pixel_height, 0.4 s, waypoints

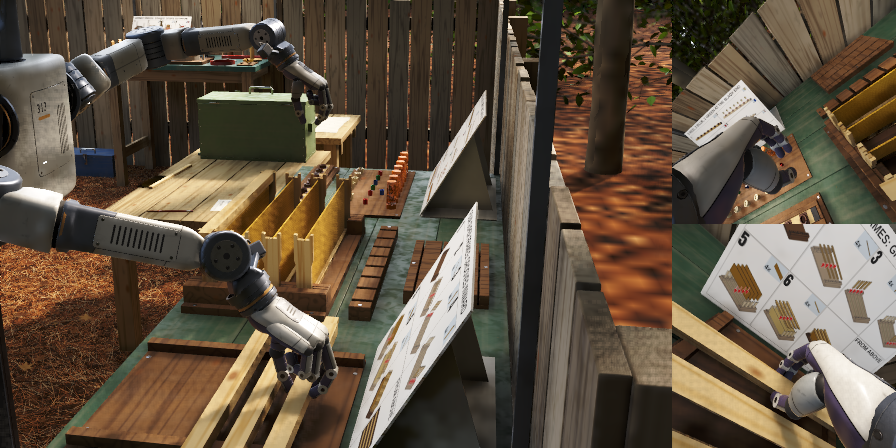R -50 577 1050, 0 100 0, 98 0 -17, 22, tips 16 28 124, 24 65 126, 6 65 125, -10 40 63, -21 39 57. L -62 359 1956, 0 100 1, -98 0 18, 21, tips 15 -29 125, 24 -65 125, 7 -65 125, -10 -40 65, -21 -39 60. Base. Camera 603, 0 30 95, 100 0 0

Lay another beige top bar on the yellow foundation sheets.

R302381030500500500485t501520493i498488496m499488495r500500496l500500497 L310118244500500500499t500500500i500500500r500500499l501500499 B500500500
